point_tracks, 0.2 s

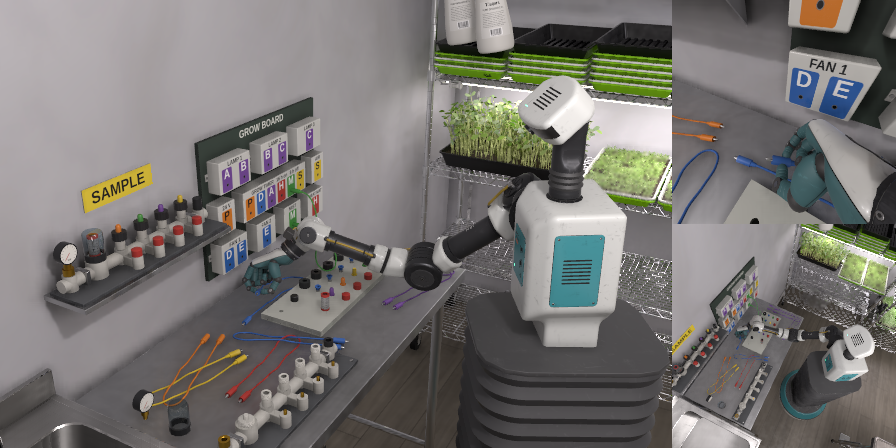R -206 189 1886, -20 97 -11, -93 -16 33, 2, tips 18 34 106, 18 57 107, 6 43 64, -10 41 57, -21 40 52. Base. Camera 975, 0 -92 -40
0: (266.6, 250.0, 1.899)
1: (260.7, 295.3, 1.883)
2: (253.4, 293.7, 1.890)
3: (0.018, 0.034, 0.106)
4: (0.018, 0.057, 0.107)
5: (0.006, 0.043, 0.064)
6: (-0.010, 0.041, 0.057)
7: (-0.021, 0.040, 0.052)
base: (0.000, 0.000, 0.000)

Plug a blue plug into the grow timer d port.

0: (268.1, 247.5, 1.896)
1: (262.1, 292.7, 1.880)
2: (255.3, 291.3, 1.886)
3: (0.018, 0.041, 0.102)
4: (0.020, 0.050, 0.103)
5: (0.006, 0.044, 0.064)
6: (-0.011, 0.042, 0.057)
